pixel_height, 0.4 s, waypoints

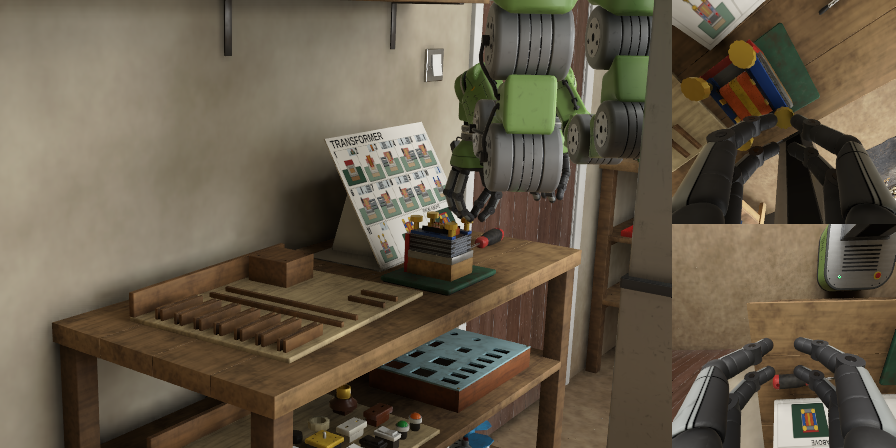R 489 401 2097, 0 100 0, -59 0 -81, 22, tips 18 -19 147, 18 19 147, -18 19 147, -18 -19 146. L 280 396 1848, 0 100 0, 94 0 34, 14, tips 18 14 146, 18 -15 146, -18 -13 145, -18 13 146. Base. Camera 536, 0 22 97, 100 -2 0

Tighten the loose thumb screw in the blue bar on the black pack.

R547193135500500500501t500499500i500500500m500500500r500500501 L466213139500559500486t500492497i500512495m500509496r500491496 B500500500
